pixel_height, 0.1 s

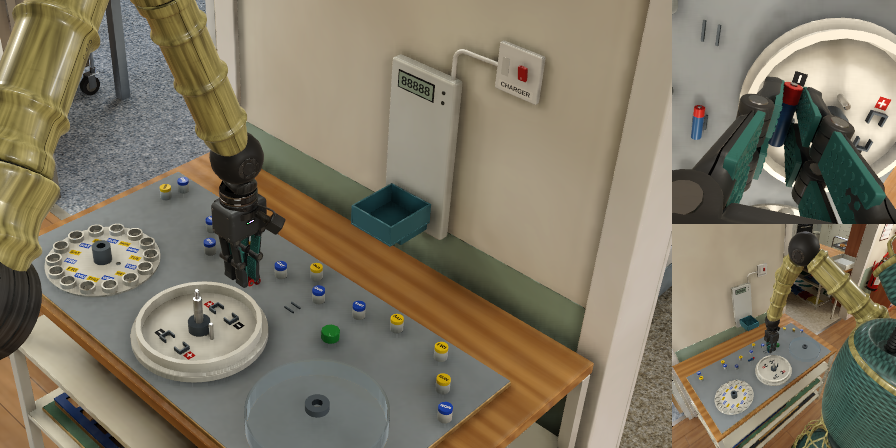R -143 1102 1406, 0 100 1, -71 1 -71, 13. Base. Camera 1243, 1 58 81, 100 -2 0

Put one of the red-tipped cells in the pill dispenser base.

R213272154500500501495 B500500500
